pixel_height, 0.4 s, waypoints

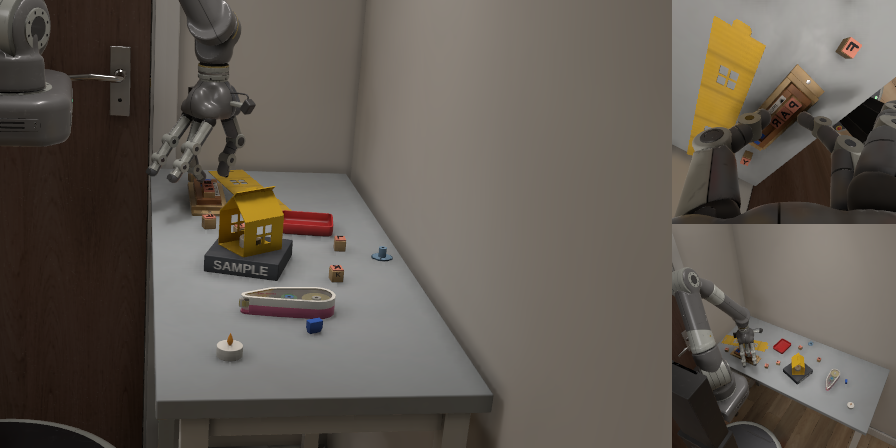R -199 541 1872, 3 100 -2, -65 0 -76, 36, tips 0 -30 176, 30 124 158, 0 29 178, -30 123 158. Camera 617, 3 32 95, 100 -8 0

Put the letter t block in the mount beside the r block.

R216171077499428496501t500500500i500501499m500500500r500501499
